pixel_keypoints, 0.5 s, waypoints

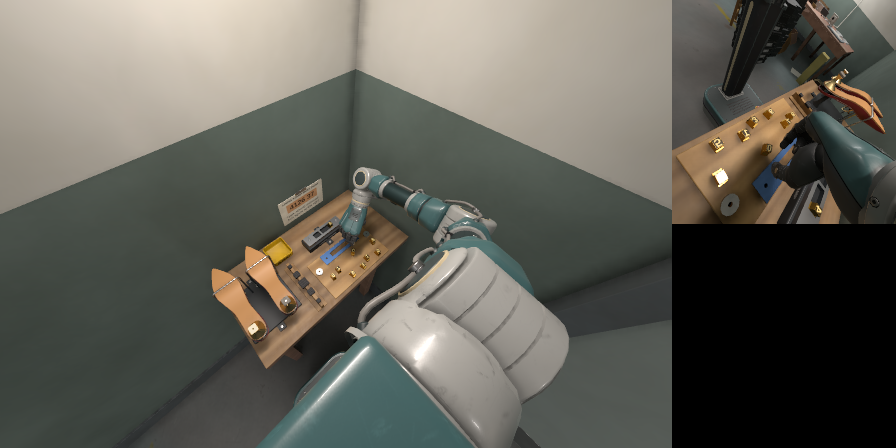R 67 52 811, 0 56 83, -44 74 -51, 13, tips 15 27 124, 15 66 125, 7 44 74, -10 41 66, -22 39 60. Base. Head -42 55. Camera 1580, 0 -57 -82

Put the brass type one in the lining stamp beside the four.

R531504474525525482530540472t500500500i499499500m500500500r500500499l500500500
